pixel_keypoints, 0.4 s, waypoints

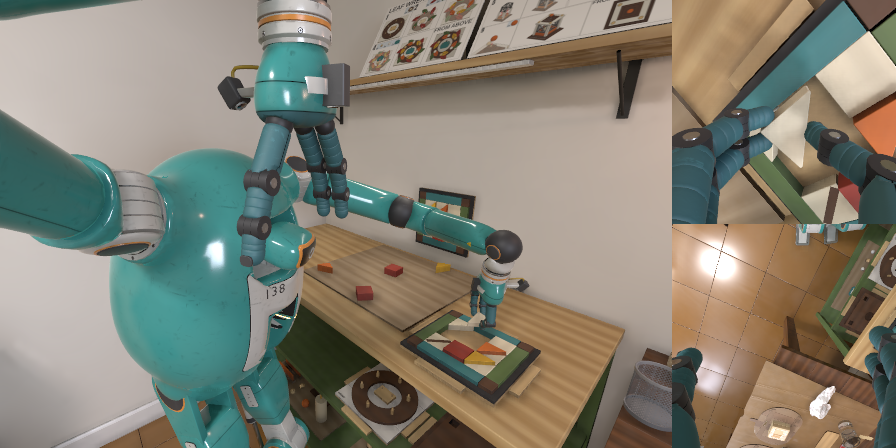R -33 -3 304, 0 96 29, 39 -26 88, 126, tips 0 -75 146, 12 74 147, -12 74 147. L 373 239 819, 6 81 58, -10 58 -81, 22, tips 0 24 145, 12 -16 146, -12 -16 146. Base. Camera 534, 0 -96 -28

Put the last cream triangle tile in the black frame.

R460291501 L651599508642653514639640499t500492498i500506498m500506498 B500500500
